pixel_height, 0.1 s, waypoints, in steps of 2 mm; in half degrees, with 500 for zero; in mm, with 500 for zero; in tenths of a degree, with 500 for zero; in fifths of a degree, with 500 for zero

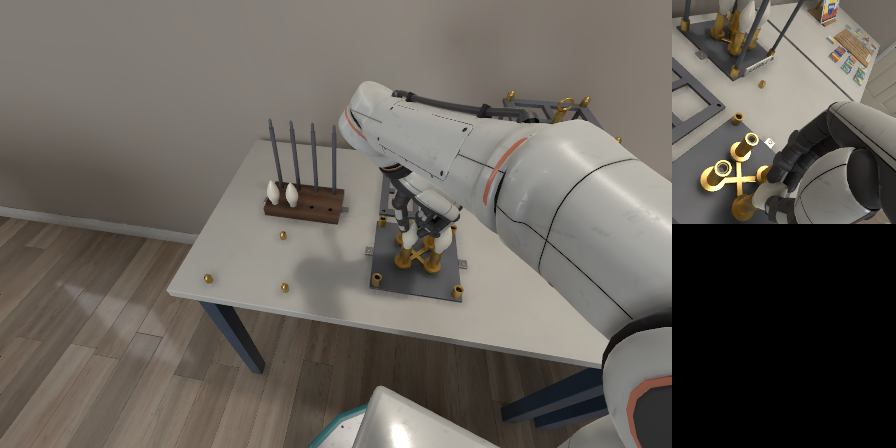R 167 497 423, -8 100 1, 100 8 2, 13, tips 21 50 176, 34 82 177, 9 85 178, -14 61 79, -31 60 72. Base. Head 27 49. Camera 1487, 0 76 65, 100 0 0

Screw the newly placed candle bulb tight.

R412224495498606502489t504521492i497492497m499488495r499500500l501499500 B500500500
